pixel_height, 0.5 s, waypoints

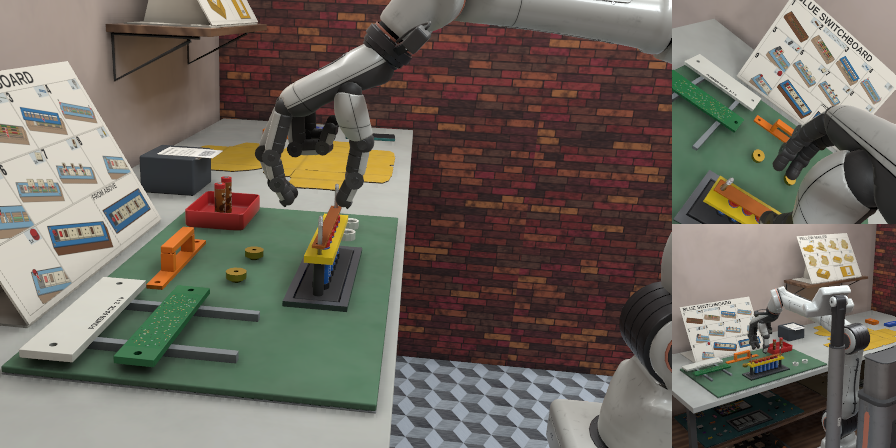R -16 230 862, 0 100 1, -99 0 14, 52, tips 21 30 176, 34 103 178, 9 103 177, -14 57 94, -31 55 85. Base. Camera 368, 1 30 95, 100 -4 0

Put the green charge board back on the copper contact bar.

R194234119498498500501t500501500i500500500m500500500r500500500l500500500
